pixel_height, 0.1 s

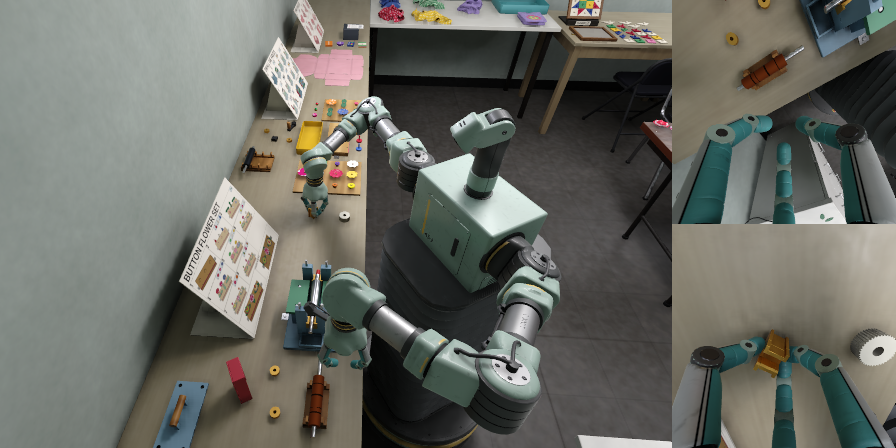R -74 1029 1108, 0 100 0, 80 0 -60, 14, tips 0 -32 146, 6 3 146, -6 3 146. L 20 821 417, 0 100 0, 7 0 100, 32, tips 0 24 146, 21 -12 146, -21 -12 147. Base. Camera 1056, 0 70 71, 100 0 0

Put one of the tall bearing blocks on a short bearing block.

R315210038500499500504t500524490i473485477m527485477 L344356235500500500501t500501500i500500500m501501500 B500500500
